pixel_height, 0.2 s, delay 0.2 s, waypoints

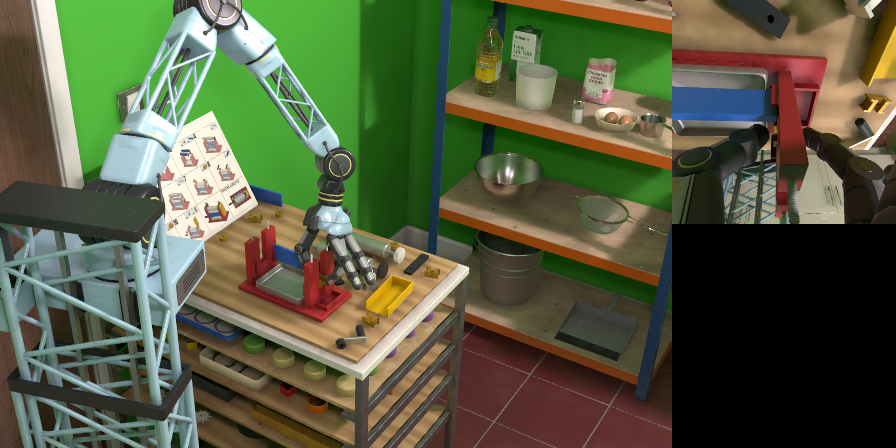R -41 1249 1870, -13 95 -30, 83 -6 -55, 32, tips 0 -29 176, 30 124 158, 0 27 178, -30 124 158. Base. Camera 1347, 0 51 86, 100 0 0

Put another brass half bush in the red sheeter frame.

R319259138499500500503t500498500i500501499m500501500r500500500 B500500499
